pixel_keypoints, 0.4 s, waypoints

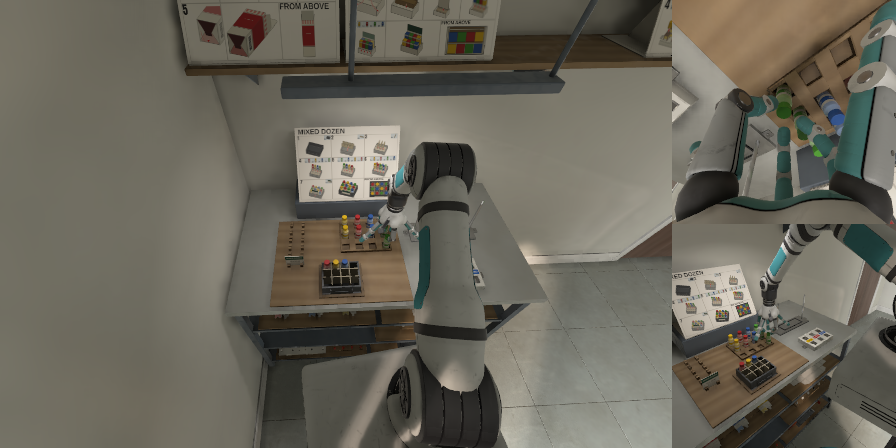R 206 37 1094, 0 64 77, -5 -77 64, 33, tips 0 -25 147, 111 -36 131, 14 20 147, -14 20 147, -111 -36 130. Base. Camera 961, 0 -64 -77

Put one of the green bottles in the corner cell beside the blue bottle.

R556486511551523514550510507t500502500i502499498m499498500r501499500l499500499 B500499500
